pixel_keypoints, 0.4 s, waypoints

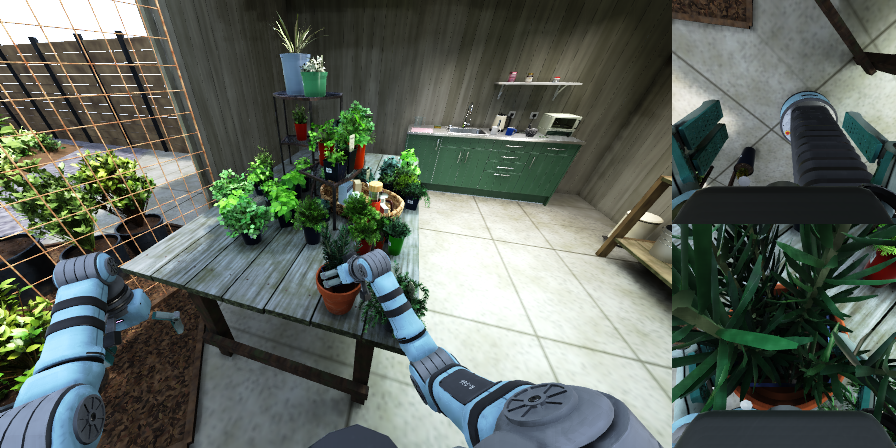R 14 160 724, -32 29 90, 88 -26 39, 102. L -437 278 522, 0 83 55, 88 -26 39, 120. Camera 693, 0 -83 -55

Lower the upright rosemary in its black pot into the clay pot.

R522568465488584467523563474 L286629500
